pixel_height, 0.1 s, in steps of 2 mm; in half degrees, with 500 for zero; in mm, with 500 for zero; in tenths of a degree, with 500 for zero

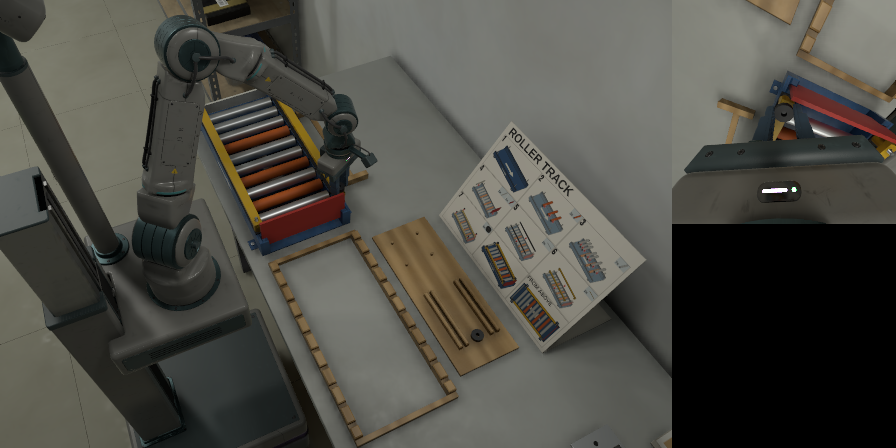R 5 1061 937, 0 100 0, -58 0 -81, 26. Base. Camera 1967, 0 79 61, 100 0 0

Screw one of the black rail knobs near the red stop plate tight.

R338184454500547500493 B500500500
